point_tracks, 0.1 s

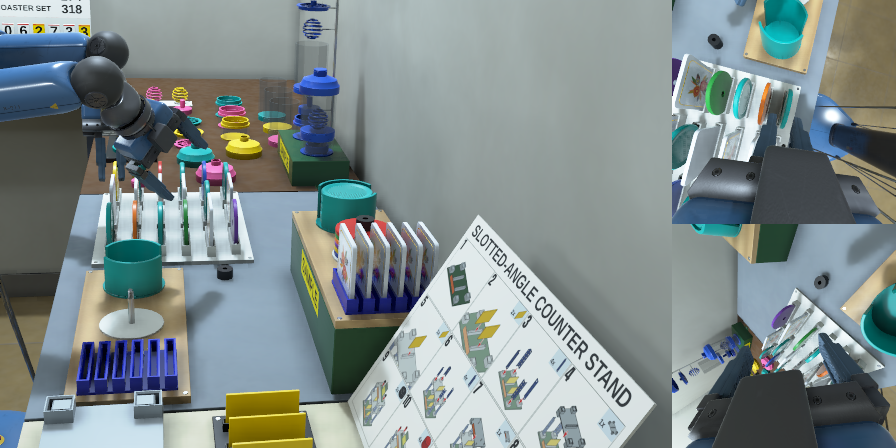R -255 -93 1429, 41 50 76, -49 83 -28, 94. L -398 -89 1541, 6 99 -12, -97 3 -25, 22. Base. Camera 630, 5 -93 -37
0: (137.8, 123.4, 1.338)
1: (198.7, 138.7, 1.445)
2: (161.3, 194.6, 1.413)
10: (108.5, 106.6, 1.555)
11: (98.4, 172.8, 1.535)
12: (122.9, 172.4, 1.546)
base: (0.000, 0.000, 0.000)

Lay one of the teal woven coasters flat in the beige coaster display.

0: (138.2, 128.7, 1.348)
1: (200.2, 142.0, 1.454)
2: (162.8, 198.1, 1.426)
10: (107.5, 115.5, 1.557)
11: (96.0, 181.4, 1.536)
12: (120.5, 181.2, 1.544)
